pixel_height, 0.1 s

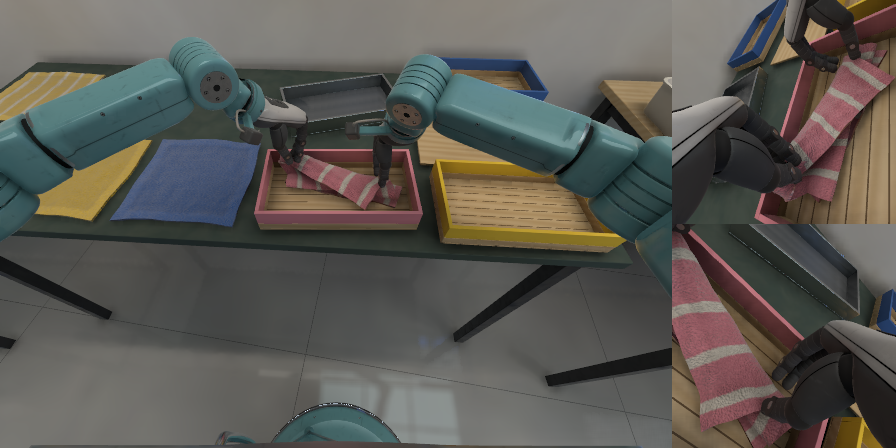R 92 417 414, 0 98 -20, 0 20 98, 23, tips 15 29 124, 21 67 126, 4 67 126. L -86 385 434, 0 100 0, -71 0 -70, 0, tips 14 -39 125, 22 -52 126, 4 -55 125. Base. Head 0 55. Camera 468, 0 82 57, 100 0 0

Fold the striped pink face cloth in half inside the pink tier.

R380175051500500500504t500497500i500501499m500500499 L292156083500500500501t505467484i497522489m500508496
